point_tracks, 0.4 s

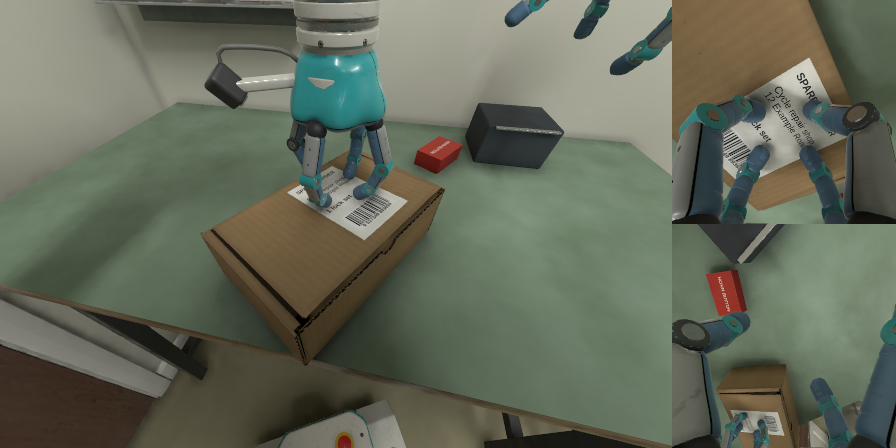R 272 -184 248, -4 57 82, -16 80 -57, 72, tips 0 -43 123, 96 0 108, 0 42 123, -96 0 109. L 2 -46 276, 1 70 71, -88 -34 34, 42, tips 0 29 123, 28 0 122, 0 -26 122, -28 0 123. Base. Head -16 46. Camera 1063, 0 -69 -72
0: (789.3, -192.6, 0.149)
1: (585.1, 24.8, 0.274)
2: (628.1, 59.6, 0.221)
3: (0.000, -0.043, 0.123)
4: (0.096, 0.000, 0.108)
5: (0.000, 0.042, 0.123)
6: (-0.096, 0.000, 0.109)
10: (336.4, 54.9, 0.190)
11: (313.5, 174.4, 0.286)
12: (361.8, 189.9, 0.265)
13: (0.000, 0.029, 0.123)
14: (0.028, 0.000, 0.122)
15: (0.000, -0.026, 0.122)
16: (-0.028, 0.000, 0.123)
base: (0.000, 0.000, 0.000)
head: (-0.278, 0.804)

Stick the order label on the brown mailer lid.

0: (788.8, -192.4, 0.150)
1: (582.5, 22.9, 0.278)
2: (631.6, 62.6, 0.218)
3: (0.000, -0.050, 0.123)
4: (0.096, 0.000, 0.109)
5: (0.000, 0.050, 0.123)
6: (-0.096, 0.000, 0.108)
10: (355.4, 63.3, 0.183)
11: (323.2, 182.2, 0.280)
12: (377.3, 200.3, 0.258)
13: (0.000, 0.028, 0.123)
14: (0.029, 0.000, 0.123)
15: (0.000, -0.030, 0.124)
head: (-0.276, 0.804)
